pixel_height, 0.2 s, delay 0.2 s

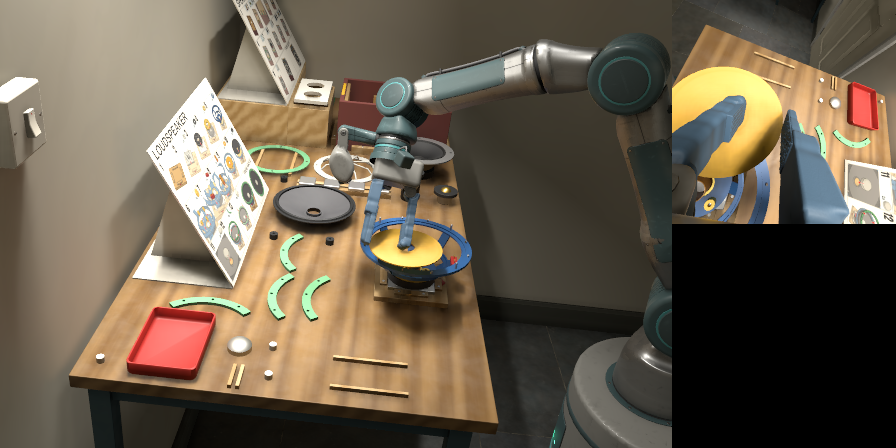R 108 604 1045, -18 77 -61, -98 -13 12, 47. Base. Camera 762, 4 49 87, 100 -8 0

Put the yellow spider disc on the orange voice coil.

R381228131500496499499 B500500500
